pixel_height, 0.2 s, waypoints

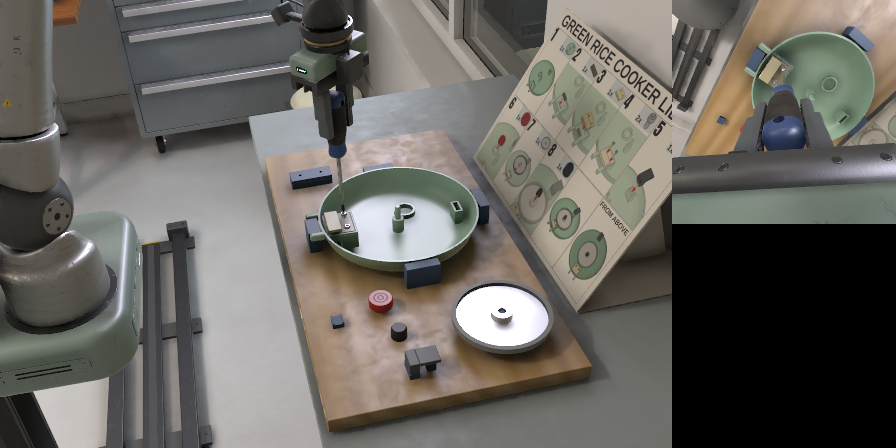R -41 553 975, 1 100 1, 64 -1 77, 33. Camera 778, -4 60 80, 100 7 0

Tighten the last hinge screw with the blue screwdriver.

R335122225500480500468
